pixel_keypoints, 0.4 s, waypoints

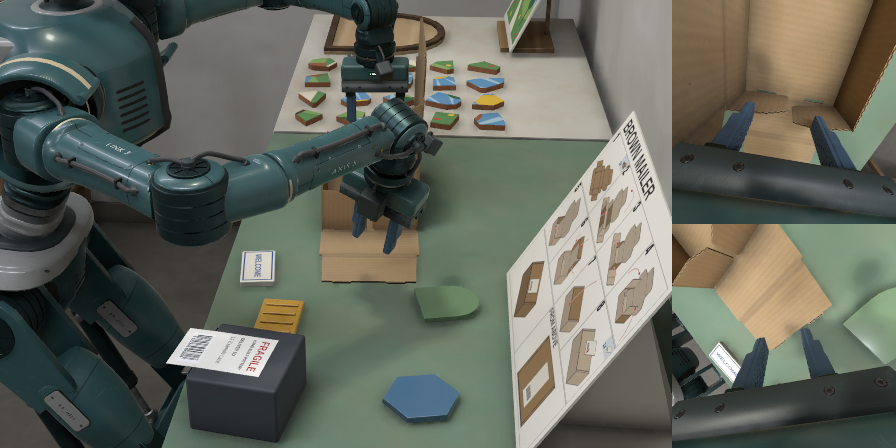R 54 17 1530, -11 66 74, 84 46 -28, 40. L 69 -165 1861, 3 88 47, -100 -1 9, 68. Base. Camera 814, -1 -88 -47

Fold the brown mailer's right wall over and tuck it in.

R545449509520557488562561496 L540267504512364503565367504 B500500500
